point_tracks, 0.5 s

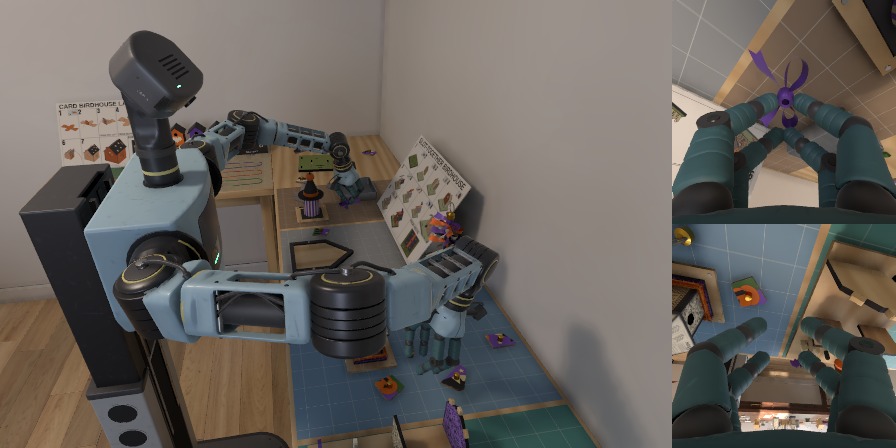R 165 255 818, -30 87 38, 36 48 -80, 29, tips 18 -22 131, 19 22 131, -19 22 131, -19 -22 131. L 55 -95 1518, 22 69 69, -76 -33 56, 11, tips 18 15 130, 19 -12 130, -19 -6 130, -19 6 131. Base. Camera 1636, -1 -86 -52
0: (447.6, 307.0, 0.772)
1: (415.5, 348.6, 0.837)
2: (428.9, 367.3, 0.798)
3: (0.018, -0.022, 0.131)
4: (0.019, 0.022, 0.131)
5: (-0.019, 0.022, 0.131)
6: (-0.019, -0.022, 0.131)
10: (343.7, 169.5, 1.435)
11: (347.2, 194.6, 1.526)
12: (354.0, 197.2, 1.509)
13: (0.018, 0.015, 0.130)
14: (0.019, -0.012, 0.130)
15: (-0.019, -0.006, 0.130)
16: (-0.019, 0.006, 0.131)
base: (0.000, 0.000, 0.000)

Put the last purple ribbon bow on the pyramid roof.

0: (447.5, 307.0, 0.772)
1: (415.5, 348.6, 0.837)
2: (428.9, 367.2, 0.798)
3: (0.018, -0.023, 0.131)
4: (0.019, 0.023, 0.131)
10: (344.1, 156.5, 1.280)
11: (354.4, 187.8, 1.356)
12: (356.6, 190.6, 1.340)
13: (0.019, 0.008, 0.128)
14: (0.019, -0.001, 0.125)
15: (-0.019, 0.006, 0.124)
16: (-0.019, -0.006, 0.124)
